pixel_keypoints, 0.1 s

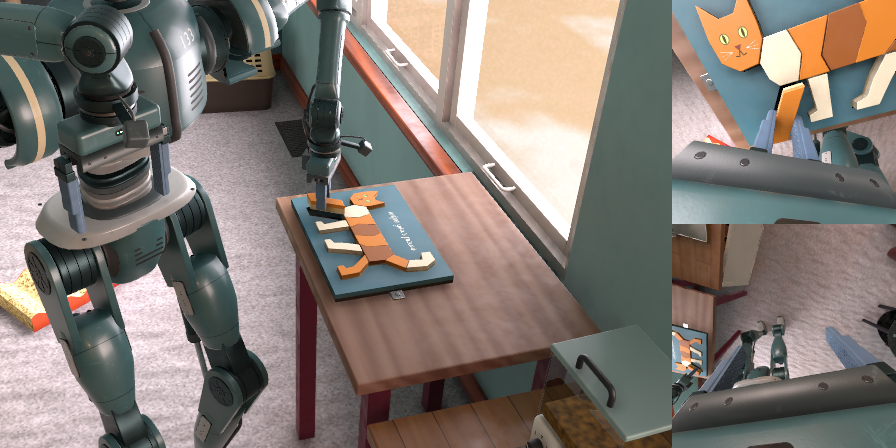R -261 -27 1047, -3 83 56, -69 39 -61, 110. L -28 -51 1867, -3 83 56, -24 54 -81, 22. Base. Camera 1070, 3 -83 -56

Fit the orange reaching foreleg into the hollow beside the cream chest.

R274334500 L488391500485470502489457499 B500500500
